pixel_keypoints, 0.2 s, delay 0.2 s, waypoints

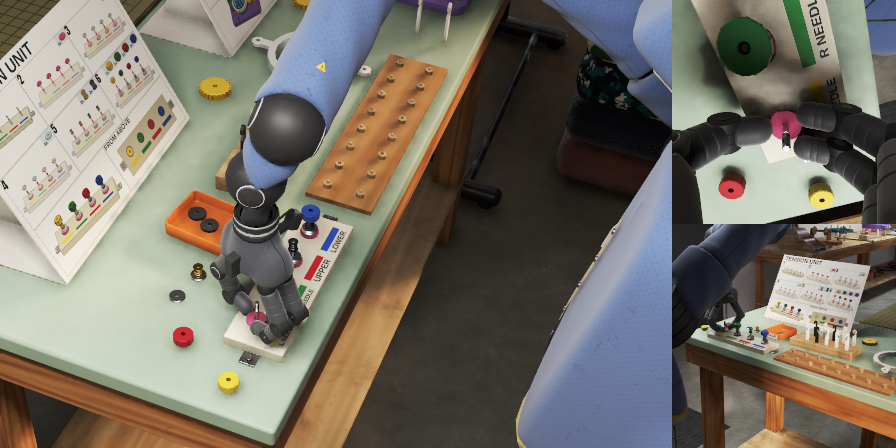R -112 132 1567, -5 72 70, 72 51 -47, 18, tips 0 -21 159, 15 19 160, -15 19 160. Base. Camera 2071, 6 -72 -69

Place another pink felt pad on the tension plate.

R420553503411633502427652503t500500500i500500500m500500500 B500500500
